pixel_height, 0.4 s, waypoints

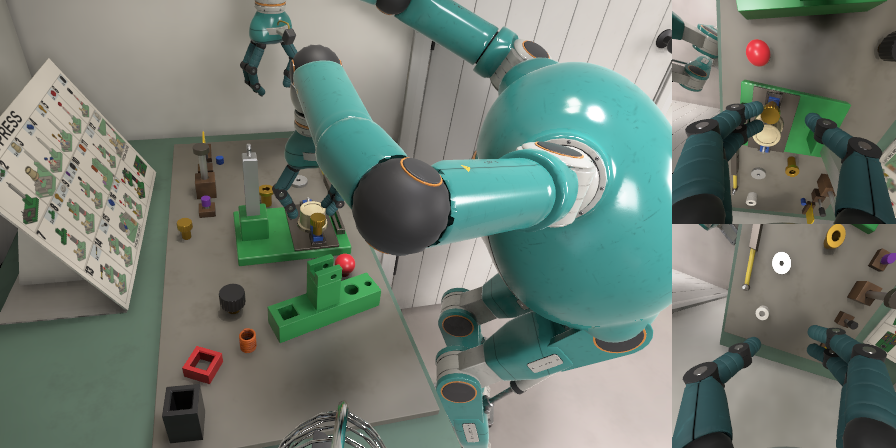R -114 392 992, 0 100 1, -80 0 -60, 51, tips 0 -35 145, 12 34 146, -12 34 146. L -18 478 671, -1 100 1, -93 -1 -38, 46, tips 0 32 145, 12 -30 146, -12 -31 146. Base. Camera 599, 3 61 80, 100 -5 0

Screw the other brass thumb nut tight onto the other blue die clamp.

R272083207t500500500i500500500m500500500 L275230121500447500506t500503500i500497500m500497500 B500500500
